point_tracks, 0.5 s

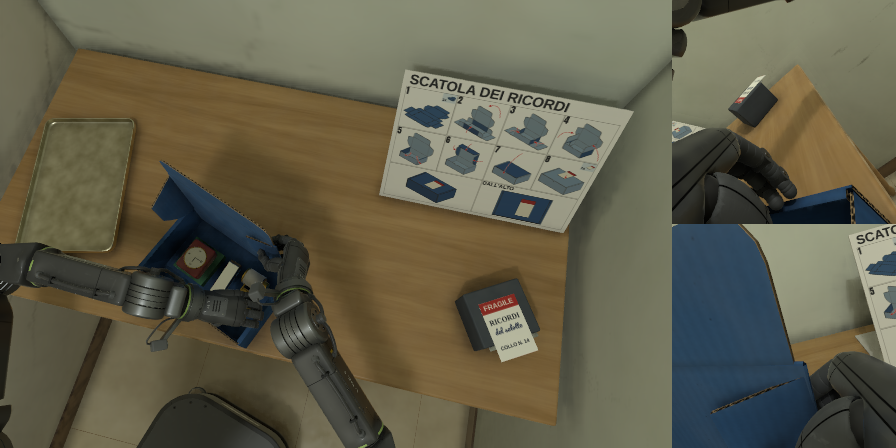R -127 41 849, -68 -23 70, 56 -77 30, 4, tips 12 25 103, 18 42 104, 4 43 104, -11 47 102, -24 43 92. L -177 189 893, 23 34 91, -97 0 24, 27, tips 13 -20 104, 17 -59 105, 3 -59 105, -10 -59 102, -23 -61 92. Base. Camera 1769, -1 -33 -94
0: (307.8, 264.0, 0.766)
1: (262.2, 250.3, 0.845)
2: (270.2, 239.9, 0.853)
3: (0.012, 0.025, 0.103)
4: (0.018, 0.042, 0.104)
5: (0.004, 0.043, 0.104)
6: (-0.011, 0.047, 0.102)
7: (-0.024, 0.043, 0.092)
10: (214.9, 310.1, 0.784)
11: (232.6, 319.9, 0.899)
12: (254.8, 321.2, 0.888)
13: (0.013, -0.020, 0.104)
14: (0.017, -0.059, 0.105)
15: (0.003, -0.059, 0.105)
16: (-0.010, -0.059, 0.102)
17: (-0.023, -0.061, 0.092)
base: (0.000, 0.000, 0.000)

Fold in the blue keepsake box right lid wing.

0: (308.7, 264.3, 0.769)
1: (263.8, 249.9, 0.849)
2: (270.3, 241.4, 0.855)
3: (0.013, 0.046, 0.096)
4: (0.016, 0.029, 0.100)
5: (0.004, 0.032, 0.101)
6: (-0.010, 0.046, 0.101)
7: (-0.023, 0.040, 0.091)
10: (196.6, 306.3, 0.747)
11: (213.3, 316.8, 0.866)
12: (250.4, 316.1, 0.846)
13: (0.013, -0.006, 0.104)
14: (0.017, -0.073, 0.105)
15: (0.003, -0.077, 0.106)
16: (-0.010, -0.072, 0.103)
17: (-0.023, -0.074, 0.092)
